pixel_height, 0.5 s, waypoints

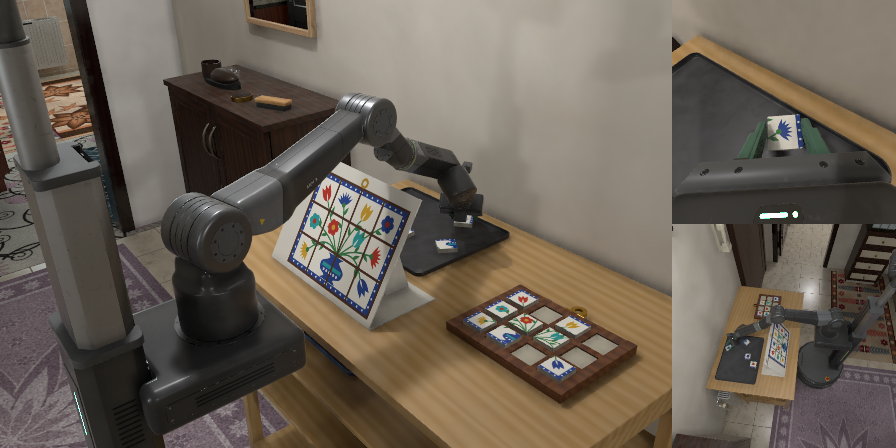R 308 826 1660, 21 70 68, 96 0 -29, 49. Base. Camera 854, -3 45 89, 100 6 0

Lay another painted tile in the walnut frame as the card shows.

R464206056499499500490
